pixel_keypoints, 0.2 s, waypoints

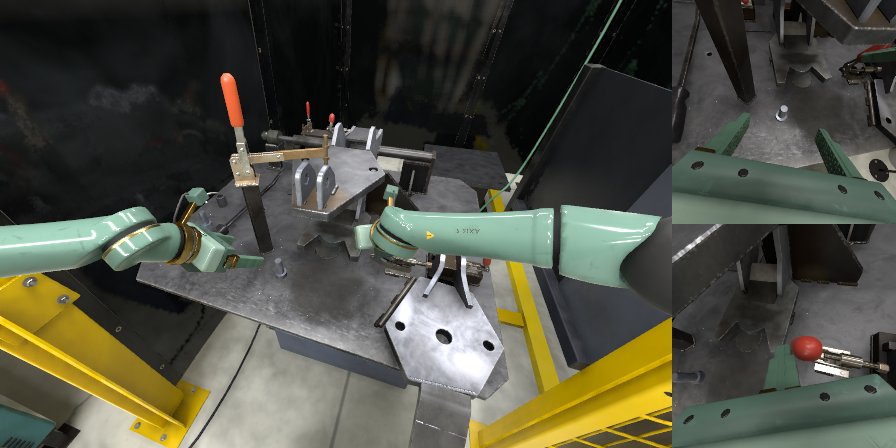R 86 34 626, -9 10 99, 99 -9 10, 0. L -201 57 545, 42 18 89, 79 41 -46, 91. Base. Head 17 41. Camera 564, 0 -75 -66

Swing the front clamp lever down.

R574507524550512518560510520 L356528504424556504391521503 B500500500 E499500
